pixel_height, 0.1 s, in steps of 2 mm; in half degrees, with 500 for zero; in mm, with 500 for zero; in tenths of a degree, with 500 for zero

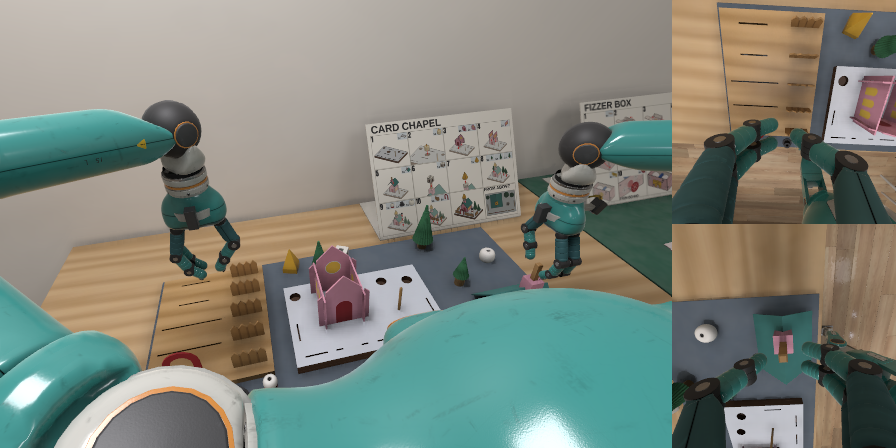R 375 476 535, -1 100 0, 23 0 -97, 37, tips 0 -27 145, 12 27 146, -12 26 146. L -220 408 466, -1 100 0, 97 1 23, 13, tips 0 15 146, 12 -14 147, -12 -14 147. Base. Camera 1429, -1 58 82, 100 3 0

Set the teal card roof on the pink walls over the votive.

R536270465500500500502t500498501i500501501m500501501 L209264511t500500500i500499500m500500500
